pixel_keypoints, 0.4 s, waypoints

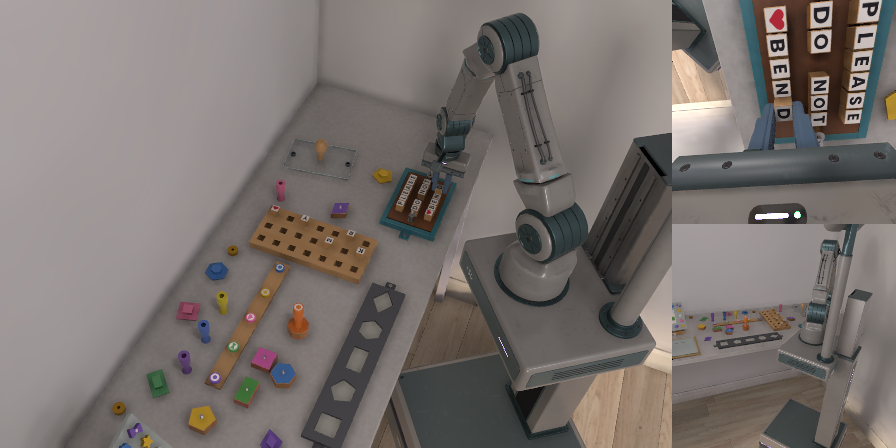R 271 -97 1903, -5 66 75, -92 -31 22, 18. Base. Camera 1413, 5 -66 -75

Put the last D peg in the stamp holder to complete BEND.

R609400507605451508598448506 B500500500
